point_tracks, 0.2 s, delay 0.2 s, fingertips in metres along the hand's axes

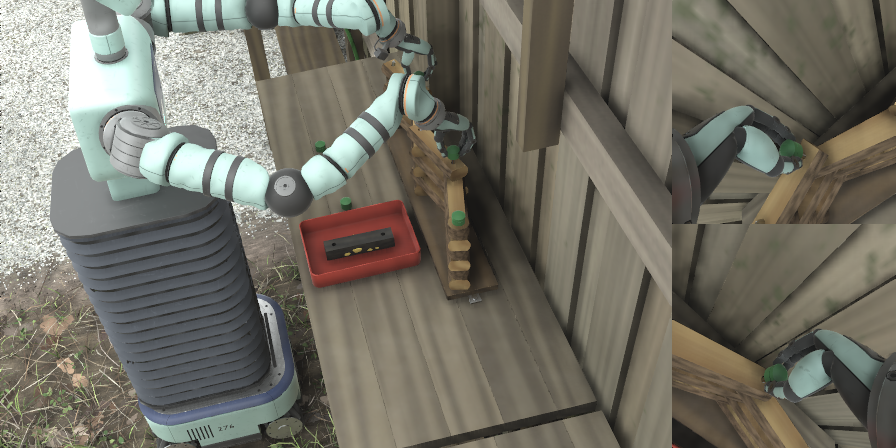R 243 -151 1705, 11 69 71, 97 -22 6, 20, tips 13 19 104, 20 51 105, 6 51 106. L 190 -336 1892, 11 69 72, -97 22 -6, 19, tips 12 -20 105, 21 -51 105, 6 -53 106. Base. Camera 1372, -11 -69 -72
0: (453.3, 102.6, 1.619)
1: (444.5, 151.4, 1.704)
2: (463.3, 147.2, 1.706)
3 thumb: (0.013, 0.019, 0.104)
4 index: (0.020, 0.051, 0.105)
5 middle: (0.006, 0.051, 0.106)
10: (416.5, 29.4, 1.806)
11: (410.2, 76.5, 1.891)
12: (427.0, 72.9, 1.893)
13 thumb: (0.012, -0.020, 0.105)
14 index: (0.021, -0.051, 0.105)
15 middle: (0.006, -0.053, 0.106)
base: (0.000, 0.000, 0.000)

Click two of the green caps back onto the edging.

0: (453.5, 109.9, 1.632)
1: (448.2, 157.2, 1.717)
2: (460.0, 154.6, 1.719)
3 thumb: (0.012, 0.025, 0.103)
4 index: (0.020, 0.049, 0.105)
5 middle: (0.006, 0.046, 0.104)
10: (416.8, 36.1, 1.818)
11: (413.8, 81.8, 1.903)
12: (424.2, 79.6, 1.905)
13 thumb: (0.013, -0.026, 0.104)
14 index: (0.020, -0.049, 0.105)
15 middle: (0.006, -0.051, 0.105)
